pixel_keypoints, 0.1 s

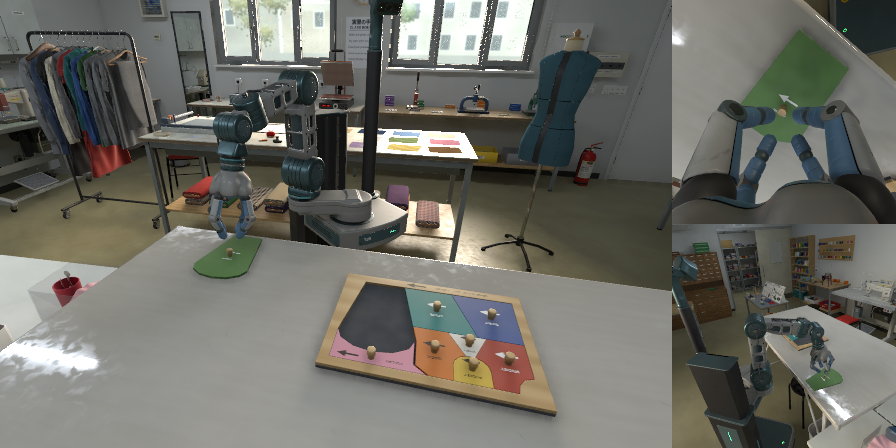R -276 16 934, -10 96 27, 90 20 -39, 38, tips 0 -29 157, 29 0 157, 0 28 158, -28 0 158. Base. Camera 516, 1 -89 -45

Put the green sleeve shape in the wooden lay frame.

R395443502385506504404514501t500500500i500500500m500500500r499500500 B500500500
